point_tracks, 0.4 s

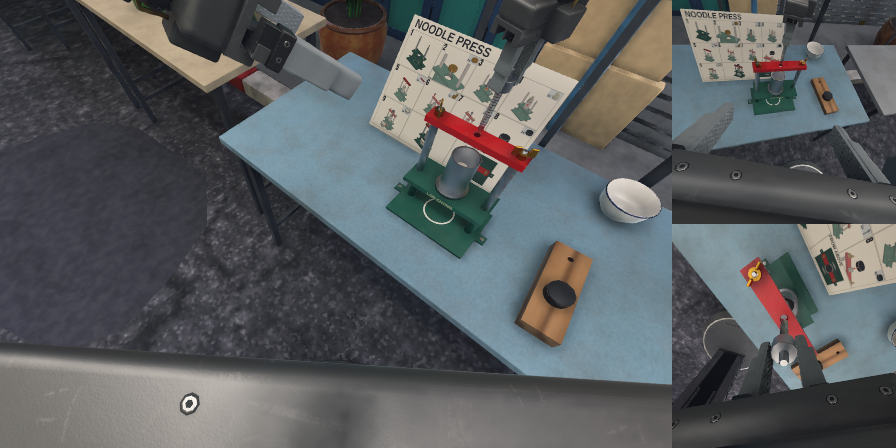R 263 -224 480, 0 52 86, 87 -42 26, 27. L -20 -161 283, 69 5 72, 45 75 -48, 110. Base. Camera 670, 0 -52 -85
0: (551.9, -12.6, 0.377)
1: (494.1, 82.5, 0.474)
2: (516.1, 73.5, 0.486)
10: (171.7, -41.7, 0.196)
11: (346.0, 84.5, 0.252)
12: (285.8, 14.8, 0.314)
base: (0.000, 0.000, 0.000)

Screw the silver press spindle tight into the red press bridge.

0: (550.7, -10.5, 0.379)
1: (499.6, 81.2, 0.479)
2: (509.1, 77.3, 0.484)
10: (171.5, -41.5, 0.196)
11: (345.8, 84.6, 0.252)
12: (285.7, 14.9, 0.314)
